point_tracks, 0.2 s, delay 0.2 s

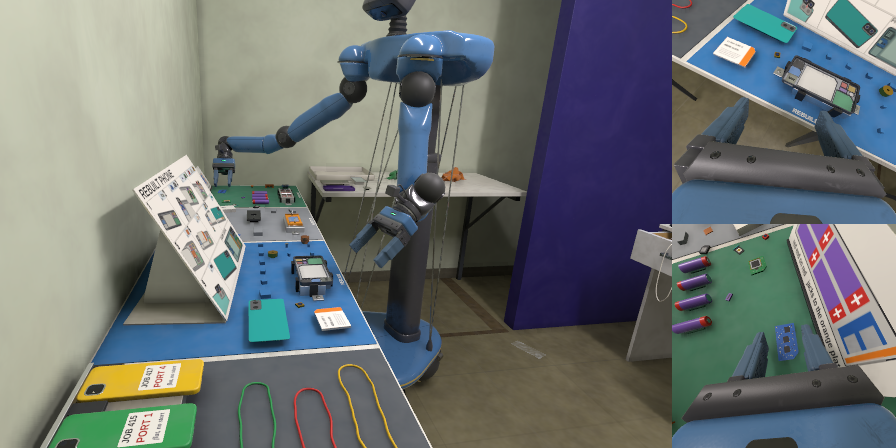R -503 -180 1878, 5 87 -49, -99 -1 -12, 48. L 75 68 998, -69 70 -18, -50 -28 82, 94. Base. Camera 438, 4 -95 -29
0: (223.5, 160.7, 1.937)
1: (229.3, 182.4, 1.882)
2: (213.5, 182.1, 1.874)
10: (400.6, 216.3, 1.020)
11: (353.9, 244.1, 1.045)
12: (381.0, 260.2, 0.951)
base: (0.000, 0.000, 0.000)

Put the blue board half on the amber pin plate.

0: (223.3, 164.9, 1.932)
1: (229.0, 186.8, 1.877)
2: (213.2, 186.5, 1.869)
10: (400.7, 216.3, 1.020)
11: (354.0, 244.1, 1.045)
12: (381.0, 260.2, 0.951)
